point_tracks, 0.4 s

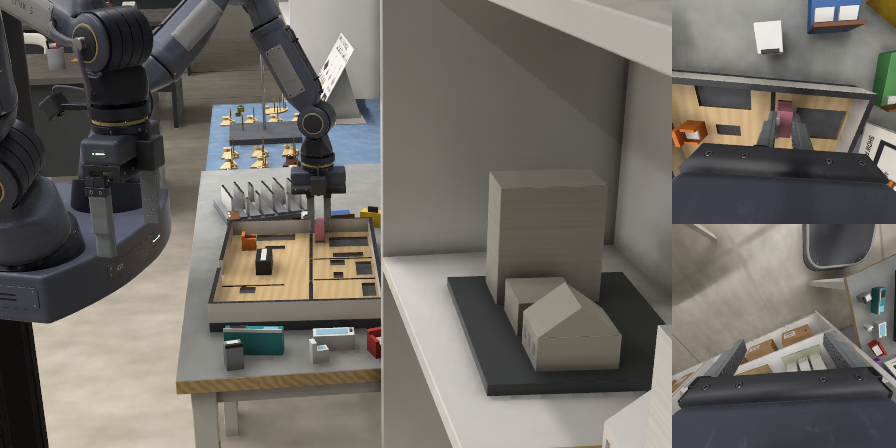R -244 6 1121, 2 94 33, 25 -32 91, 110. L -34 1 1970, 2 94 33, 100 -2 1, 19. Base. Camera 709, -2 -94 -33
0: (120.0, 129.0, 1.081)
1: (103.6, 247.0, 1.061)
2: (152.5, 210.8, 1.180)
10: (317.1, 168.0, 1.930)
11: (327.9, 223.3, 1.970)
12: (309.1, 223.7, 1.969)
base: (0.000, 0.000, 0.000)

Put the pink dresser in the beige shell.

0: (119.9, 129.1, 1.081)
1: (103.5, 247.1, 1.061)
2: (152.4, 210.9, 1.180)
10: (317.3, 170.3, 1.932)
11: (323.5, 225.6, 1.972)
12: (313.9, 225.8, 1.972)
